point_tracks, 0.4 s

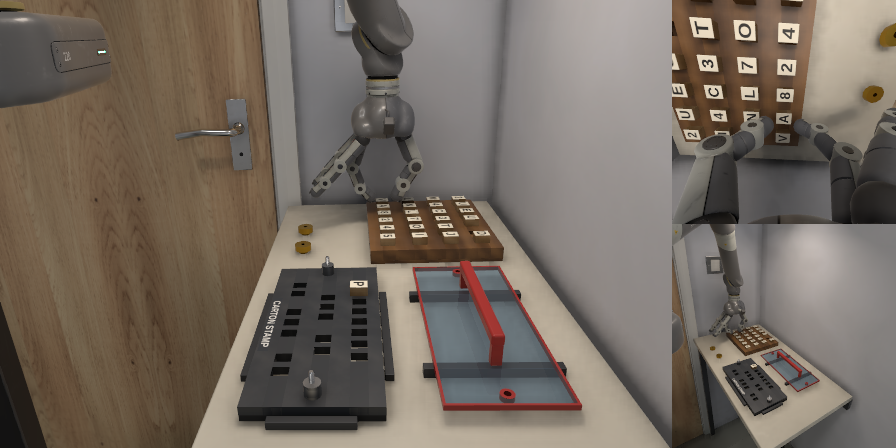R 89 -64 944, 4 93 36, -100 2 4, 27, tips 0 -27 176, 30 124 158, 0 24 178, -30 124 158. Camera 354, -4 -93 -36
0: (381.8, 125.5, 0.901)
1: (394.5, 188.9, 0.943)
2: (369.4, 189.6, 0.945)
3: (0.000, -0.027, 0.176)
4: (0.030, 0.124, 0.158)
5: (0.000, 0.024, 0.178)
6: (-0.030, 0.124, 0.158)

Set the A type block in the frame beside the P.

0: (381.9, 128.4, 0.902)
1: (395.1, 191.6, 0.944)
2: (369.1, 192.3, 0.946)
3: (0.000, -0.028, 0.176)
4: (0.030, 0.125, 0.157)
5: (0.000, 0.025, 0.178)
